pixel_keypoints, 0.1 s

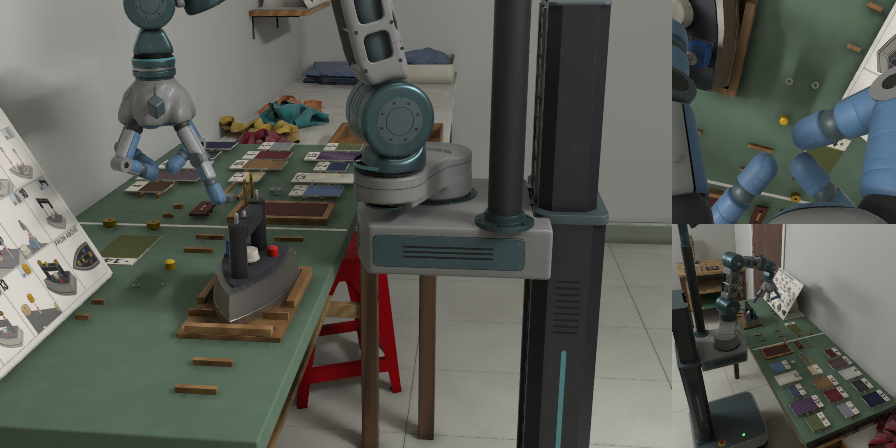R -252 -54 1287, 2 95 31, -83 -16 54, 106, tips 0 -104 153, 21 0 125, 0 21 125, -20 0 125. Base. Camera 493, -2 -95 -31

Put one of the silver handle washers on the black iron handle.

R316324503360454502288437503t500483487i500500500m500500500r500500501 B500500500
